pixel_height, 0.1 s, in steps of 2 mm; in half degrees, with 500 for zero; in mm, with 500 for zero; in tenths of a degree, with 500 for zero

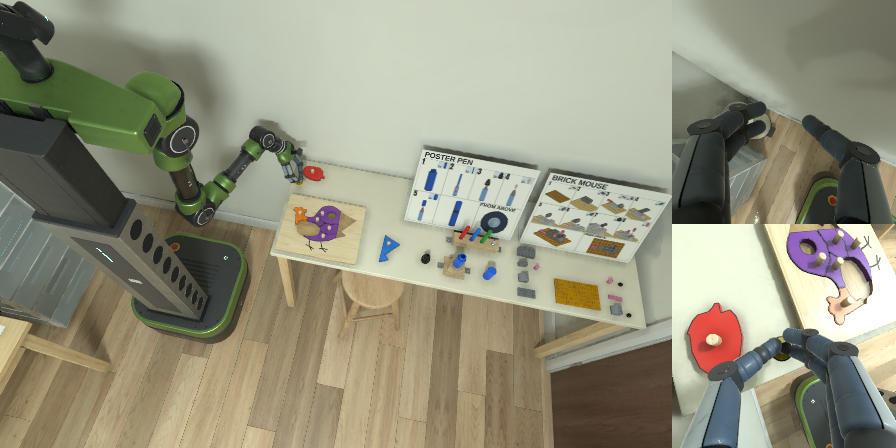R -91 1357 919, 43 78 -45, -43 -26 -86, 3, tips 0 -11 145, 12 7 144, -12 12 147. L -957 1305 1167, -32 77 55, 95 27 18, 39, tips 0 29 145, 12 -27 146, -12 -27 146. Base. Camera 2176, 4 88 47, 100 -4 0

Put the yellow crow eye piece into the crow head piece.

R301179414499494501497t500507497i500500500m500489496 L087114435500500500501t500500500 B500500500
